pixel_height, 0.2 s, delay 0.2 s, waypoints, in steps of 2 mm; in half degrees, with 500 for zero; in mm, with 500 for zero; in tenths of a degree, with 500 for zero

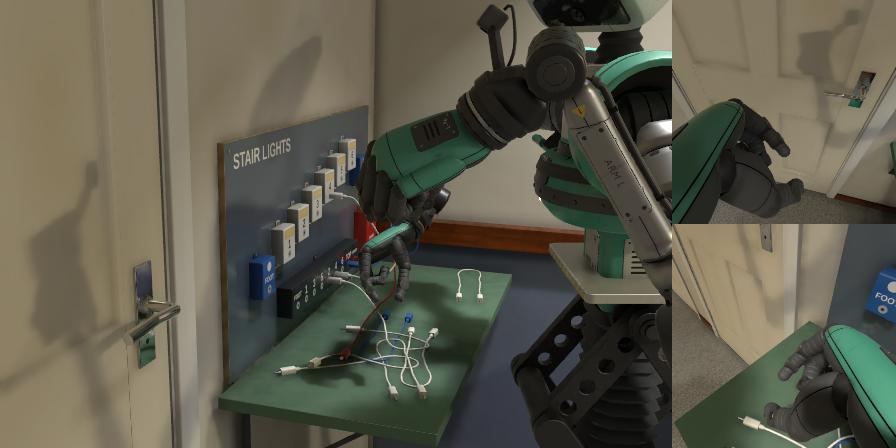R 89 426 1293, 9 81 -59, -99 0 -16, 14, tips 15 26 124, 15 67 125, 6 43 74, -10 40 66, -21 39 60. L 60 170 791, -11 81 57, 98 -1 20, 14, tips 15 -26 124, 15 -67 125, 6 -43 74, -10 -41 66, -21 -39 60. Base. Camera 1389, 0 23 97, 100 -1 0

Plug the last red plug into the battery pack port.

R374299469500518500499t500500500i501500500m500500500r500500500l500500500 L393208610500500500501t501499500i501499500m501500500r500500500l500500499 B500500500
